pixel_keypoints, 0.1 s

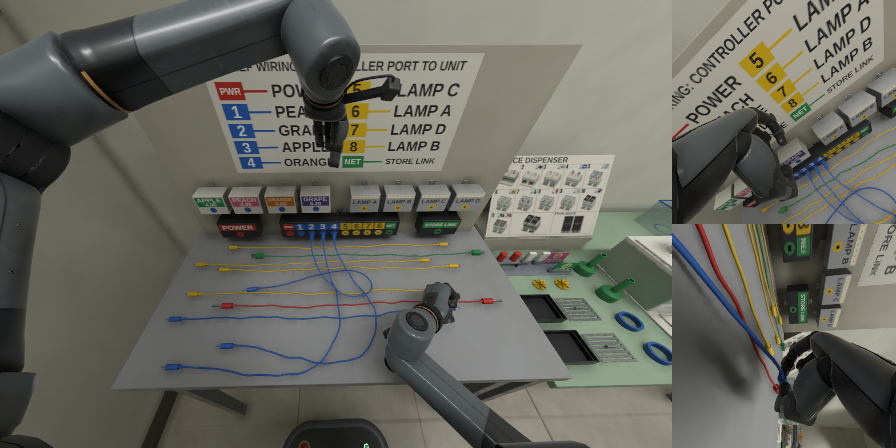R 304 222 596, 77 46 45, 19 -83 52, 1, tips 16 33 107, 25 56 110, 6 45 63, -14 42 56. L -2 -137 471, 0 72 70, 3 70 -71, 15, tips 17 -24 108, 26 -68 109, 6 -44 75, -13 -41 67. Base. Camera 617, 0 -71 -70

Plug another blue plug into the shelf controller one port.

R580585460609608470608601464t502509496i499490493m500500500r500500500 L498307500498409495498395505t499500500i500500500m500500499r500500500 B500500500
